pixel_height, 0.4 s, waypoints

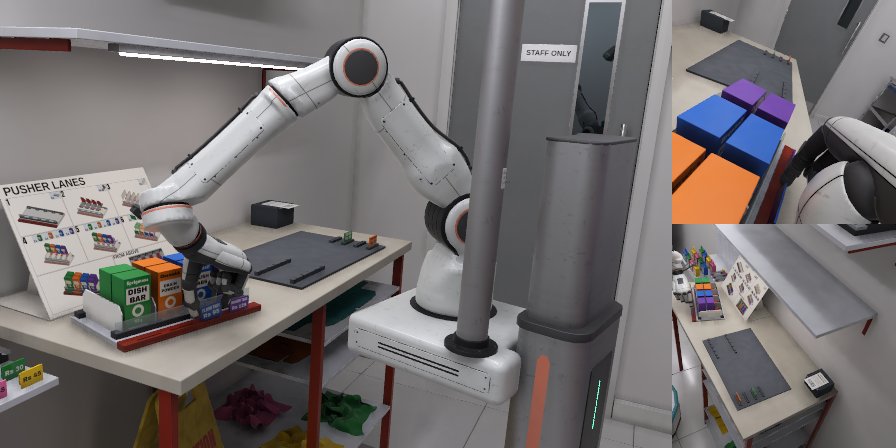R -237 466 1246, -10 97 21, 66 -9 75, 32, tips 21 30 176, 21 104 178, 9 64 89, -15 61 79, -31 59 72. Base. Camera 513, 1 22 98, 100 -5 0

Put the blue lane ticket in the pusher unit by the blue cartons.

R209301054500500500509t500494500i501506500m500499508r500498506l500498504 B500500500
